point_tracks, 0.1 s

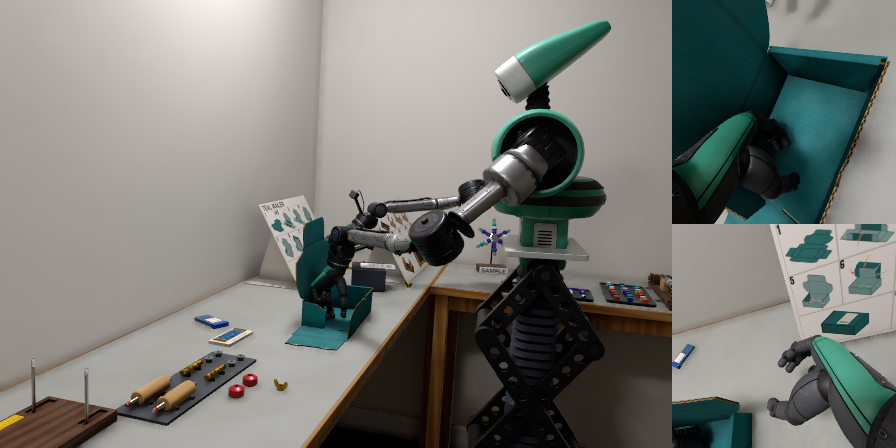R -21 102 1950, -32 72 -62, -79 16 59, 46, tips 15 16 124, 23 77 125, 7 77 125, -10 40 66, -21 40 59. L 0 241 1697, 16 98 -11, 66 -19 -73, 38, tips 14 -19 124, 23 -71 124, 6 -73 124, -10 -40 66, -21 -39 60. Base. Camera 1292, 5 -99 -14
0: (340.5, 227.9, 2.025)
1: (336.8, 254.5, 1.931)
2: (320.0, 257.3, 1.970)
3: (0.015, 0.016, 0.124)
4: (0.023, 0.077, 0.125)
5: (0.007, 0.077, 0.125)
6: (-0.010, 0.040, 0.066)
7: (-0.021, 0.040, 0.059)
10: (328.0, 268.5, 1.710)
11: (342.3, 311.7, 1.675)
12: (328.1, 313.6, 1.718)
13: (0.014, -0.019, 0.124)
14: (0.023, -0.071, 0.124)
15: (0.006, -0.073, 0.124)
16: (-0.010, -0.040, 0.066)
17: (-0.021, -0.039, 0.060)
base: (0.000, 0.000, 0.000)

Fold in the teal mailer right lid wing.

0: (334.8, 228.5, 2.011)
1: (324.5, 254.9, 1.920)
2: (309.6, 256.2, 1.966)
5: (0.007, 0.078, 0.125)
6: (-0.010, 0.040, 0.067)
7: (-0.022, 0.039, 0.059)
10: (328.3, 275.6, 1.711)
11: (345.6, 318.1, 1.668)
12: (327.6, 321.2, 1.722)
13: (0.015, -0.018, 0.124)
14: (0.027, -0.096, 0.125)
15: (0.006, -0.080, 0.127)
